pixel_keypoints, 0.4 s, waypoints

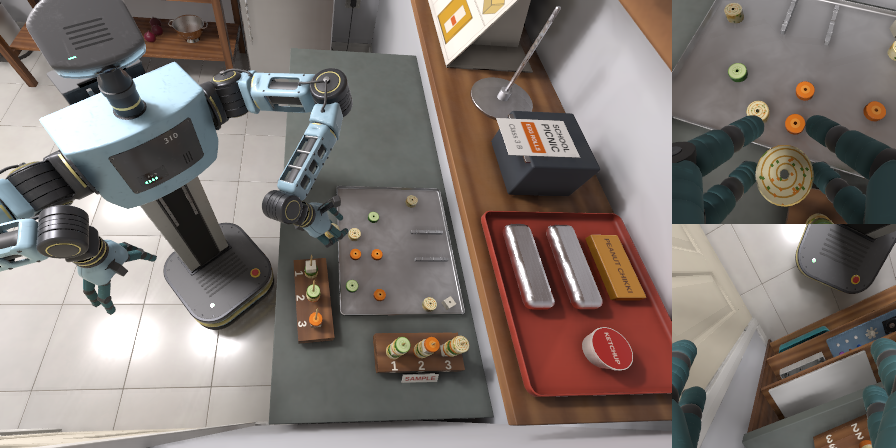R -460 119 755, -9 48 87, 41 -78 47, 112, tips 19 -66 131, 19 66 131, -19 66 131, -19 -66 131. L 2 9 944, 55 21 81, 31 85 -43, 26, tips 19 22 131, 19 -21 130, -19 -25 131, -19 26 131. Base. Camera 1027, 8 -48 -87

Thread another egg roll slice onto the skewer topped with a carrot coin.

R261547500268620500309543500i500500500m500500500r500500500 L452535428484568426484548425t500500500i500500500m500504499r500496499 B500500500
